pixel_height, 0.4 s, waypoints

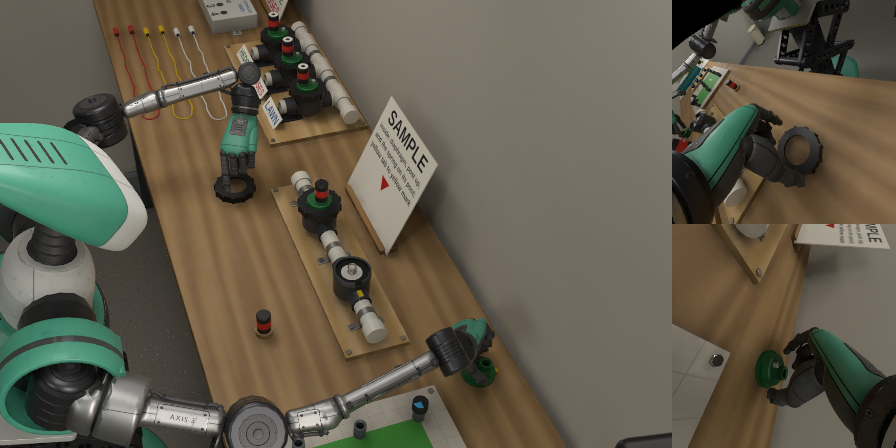R 301 1286 992, 56 83 4, -8 1 100, 41, tips 15 9 124, 15 86 125, 6 43 75, -10 40 66, -21 38 60. L -189 1265 1490, 0 100 0, 19 0 98, 62, tips 15 5 125, 15 -99 126, 6 -43 74, -10 -41 66, -21 -39 60. Base. Camera 1317, 2 69 72, 100 -3 0

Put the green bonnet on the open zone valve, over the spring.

R477365022500500500490t500506500i500490500m500501500r500500500l500500500 L233172052500500500501t500501500i500500499m500500500l500500501 B500500500
